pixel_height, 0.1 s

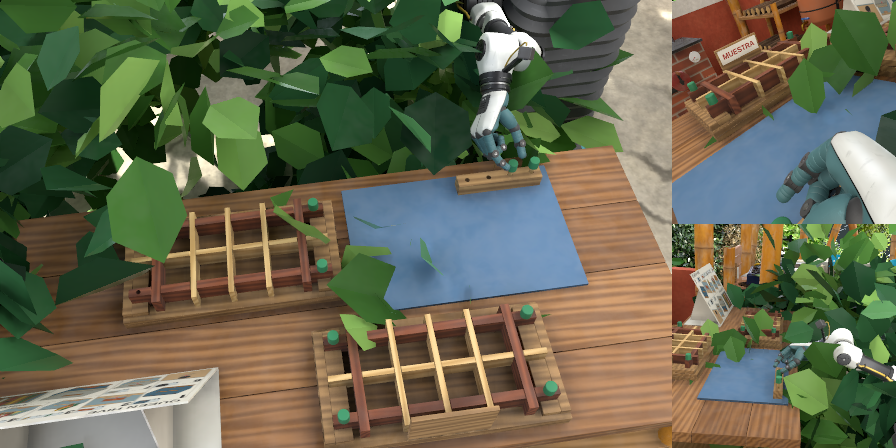R 318 1082 852, 51 60 -61, -77 0 -64, 17, tips 15 24 125, 15 70 126, 6 43 74, -10 40 66, -22 39 60. Base. Camera 1172, -3 84 54, 100 4 0

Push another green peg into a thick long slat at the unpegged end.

R510161077500500500500t500500500i500499500m500500500r500501499l500500500 B500500500
